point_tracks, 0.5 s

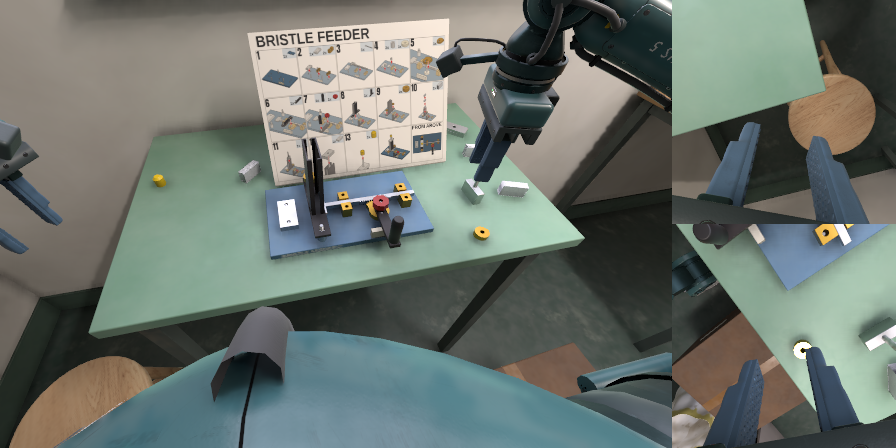R 216 -89 435, 0 65 76, 14 -76 64, 32. L -372 6 355, 0 64 77, -32 73 -61, 36. Base. Head -12 50. Camera 1257, 0 -64 -76
0: (518.8, 81.5, 0.343)
1: (483.5, 174.7, 0.418)
2: (477.2, 152.8, 0.452)
10: (-77.5, 144.1, 0.263)
11: (6.5, 245.8, 0.338)
12: (50.5, 211.8, 0.372)
base: (0.000, 0.000, 0.000)
head: (-0.211, 0.871)

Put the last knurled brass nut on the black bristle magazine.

0: (518.0, 81.5, 0.345)
1: (482.9, 174.5, 0.419)
2: (476.7, 152.7, 0.453)
10: (-76.1, 144.4, 0.264)
11: (7.3, 245.8, 0.339)
12: (51.2, 211.9, 0.373)
base: (-0.042, 0.000, 0.001)
